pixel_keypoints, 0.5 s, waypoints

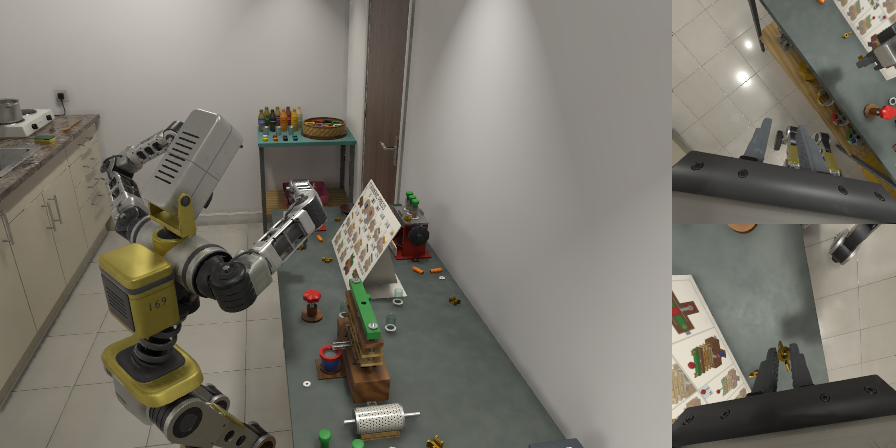R -120 73 1642, -2 90 43, -99 3 -10, 17. L -428 -104 1542, 19 77 61, 74 30 -60, 35. Base. Camera 911, 2 -90 -43

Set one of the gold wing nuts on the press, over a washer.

R464483499468530499461531500 L353403500371453500361447500 B500500370
